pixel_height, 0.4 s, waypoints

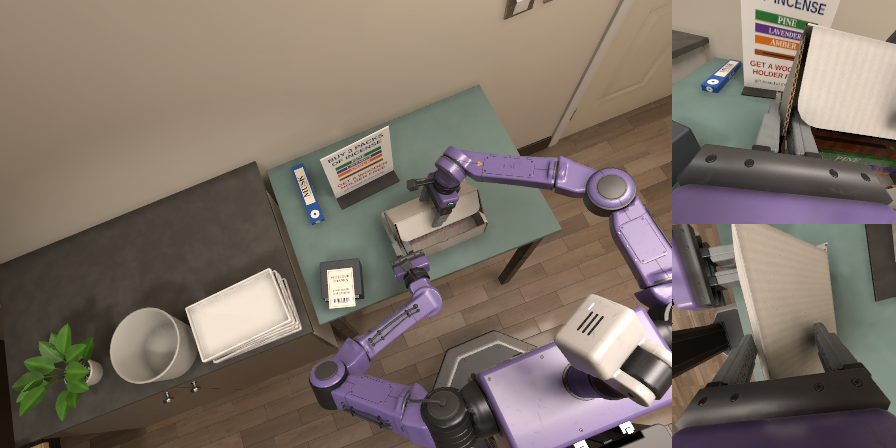R 59 1314 486, -26 95 -20, -33 10 94, 76. L -39 1365 426, -34 22 91, 94 0 35, 16. Base. Camera 1488, -15 93 33, 99 16 0

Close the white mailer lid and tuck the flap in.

R430209172500500500499 L400245129500500500500 B500500500
